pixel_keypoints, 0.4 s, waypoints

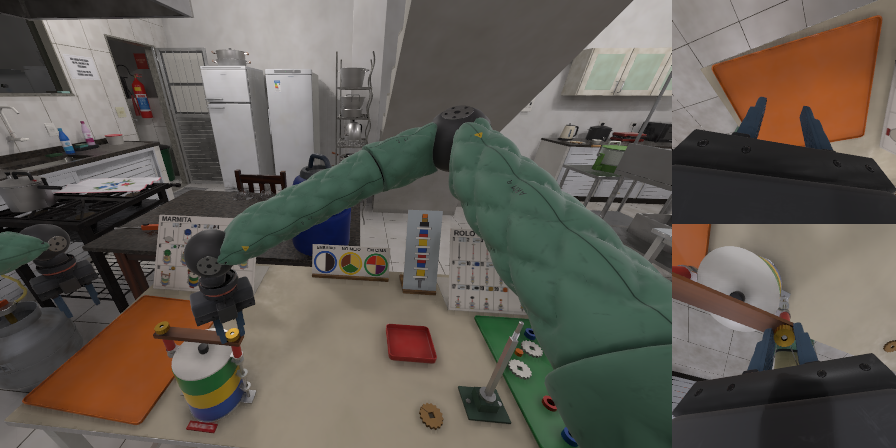R -229 239 557, -1 89 45, 85 -23 47, 27. L -708 230 706, 0 89 45, 59 -36 72, 48. Base. Camera 711, 1 -89 -46

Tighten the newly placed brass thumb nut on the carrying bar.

R385597499392658523400661476 L227569499 B500500500
